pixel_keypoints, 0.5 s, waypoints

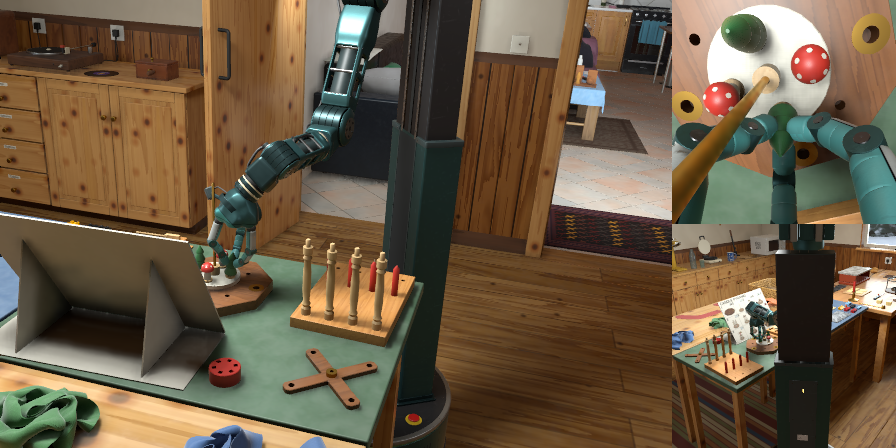R -223 75 1450, -18 89 42, 91 -1 41, 10, tips 0 -15 151, 10 6 151, -12 7 151. Base. Camera 1502, 5 -92 -38

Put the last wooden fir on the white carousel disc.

R403476500388550499405550501t500495500i504502500m496503500
